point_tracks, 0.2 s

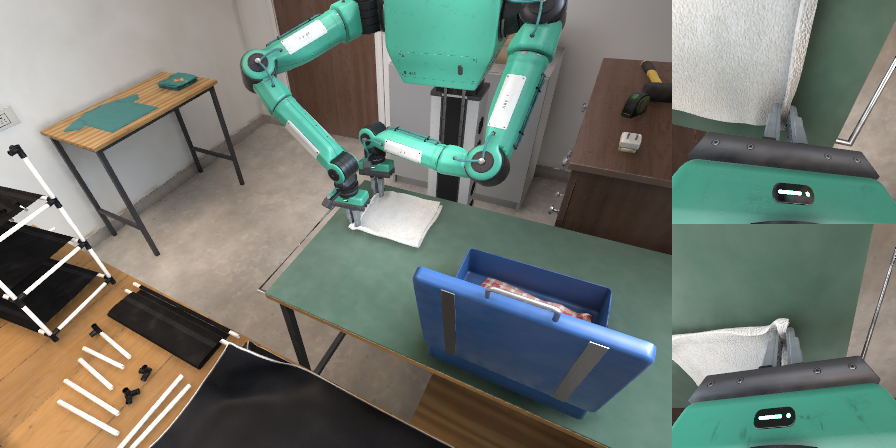R 61 -6 1292, 20 74 64, -85 -19 49, 8. L 146 -107 1392, 13 84 53, -85 -17 49, 10. Base. Camera 1610, -11 -75 -65
0: (347.3, 191.1, 1.215)
1: (358.2, 221.8, 1.285)
2: (350.4, 220.2, 1.299)
10: (374.7, 159.7, 1.329)
11: (373.6, 191.3, 1.400)
12: (381.6, 192.5, 1.385)
base: (0.000, 0.000, 0.000)

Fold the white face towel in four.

0: (348.3, 191.8, 1.216)
1: (359.2, 222.3, 1.286)
2: (351.8, 220.8, 1.299)
10: (375.7, 160.5, 1.329)
11: (375.3, 192.3, 1.399)
12: (382.1, 193.3, 1.386)
